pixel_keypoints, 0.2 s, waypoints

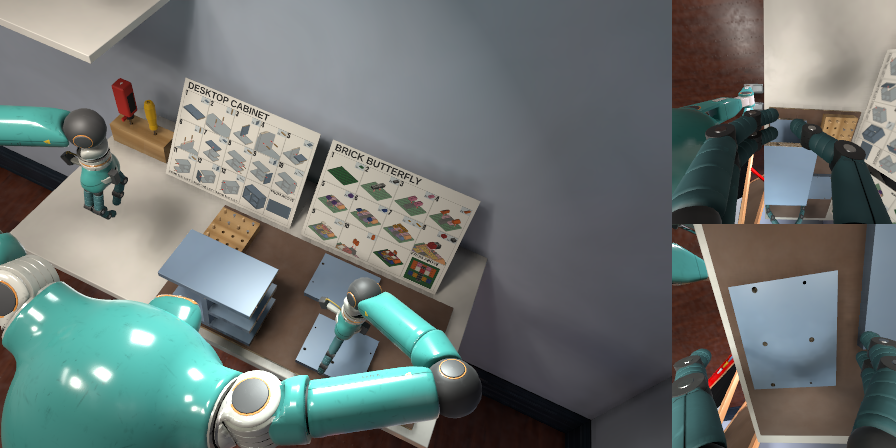R 5 286 1295, -23 59 77, 46 -64 62, 126, tips 0 -88 138, 12 86 139, -12 87 139. L -490 -42 1161, -14 57 81, 40 -72 57, 12, tips 0 16 145, 12 -14 147, -12 -14 146. Base. Camera 1284, 13 -58 -80

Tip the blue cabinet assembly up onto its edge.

R516634503482700495512640502t500504503i500496503m500493504 L264416501280464499273476502t500500500i500500500m500500500 B499500500
